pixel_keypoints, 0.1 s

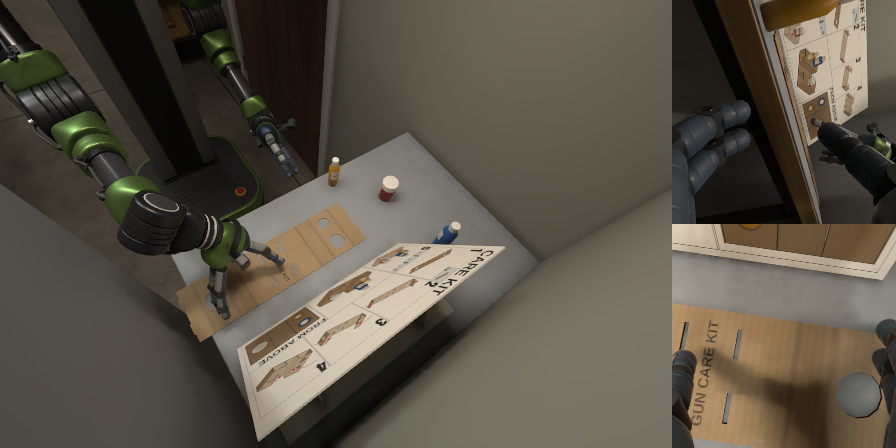R -171 121 649, 25 74 62, -66 60 -45, 126, tips 0 -76 146, 12 74 147, -12 74 147. L -130 -155 852, 50 79 -36, -21 -30 -93, 49, tips 0 34 145, 12 -33 146, -12 -33 146. Base. Camera 687, 9 -47 -88

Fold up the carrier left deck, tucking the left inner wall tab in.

R388526506t500501500i500500500m500500500 L432366501445402496455422505t500500500i500500500m500500500 B500500500
